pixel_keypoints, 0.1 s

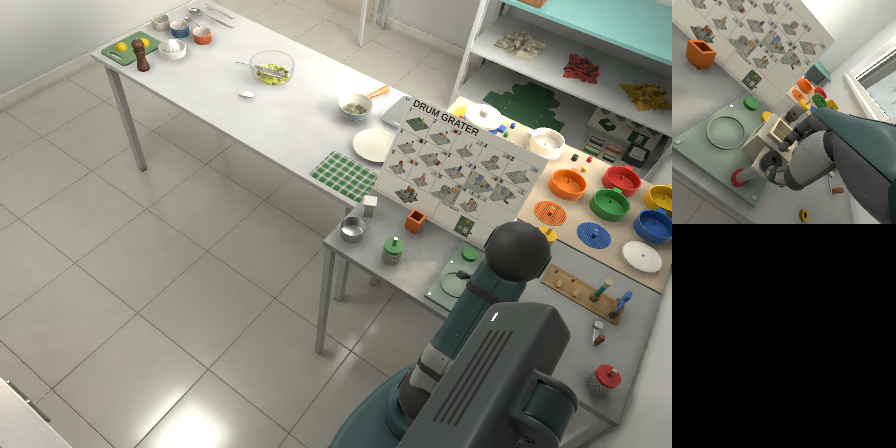R 415 181 1363, -6 61 79, 59 -62 52, 15, tips 16 26 124, 16 69 125, 7 43 73. Base. Camera 2150, 7 -63 -78

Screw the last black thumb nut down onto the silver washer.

R658557505647606498652588503t500496500i500504501m500500501 B500500500
